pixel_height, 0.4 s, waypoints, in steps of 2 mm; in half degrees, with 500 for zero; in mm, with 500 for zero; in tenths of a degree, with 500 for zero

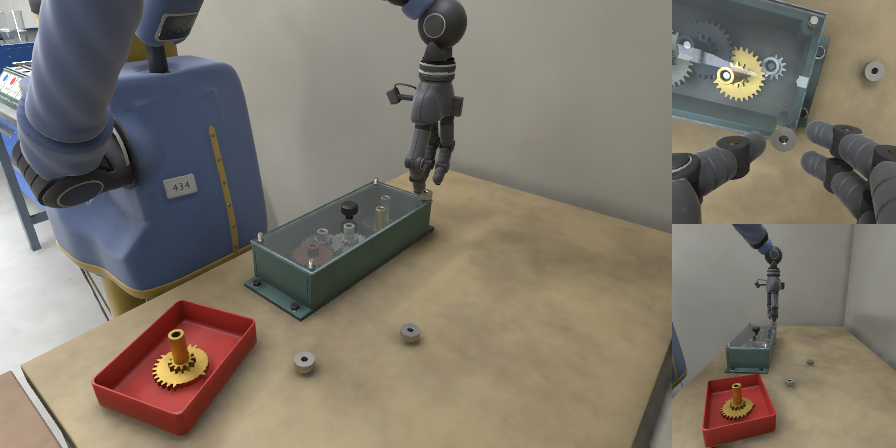R 169 338 800, 0 100 0, 53 1 85, 33, tips 0 -28 177, 15 29 178, -15 27 178. Base. Camera 1283, 0 48 88, 100 0 0

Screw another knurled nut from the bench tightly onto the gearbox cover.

R421155480500415500499t500500500i500498500m500500500 B500500500
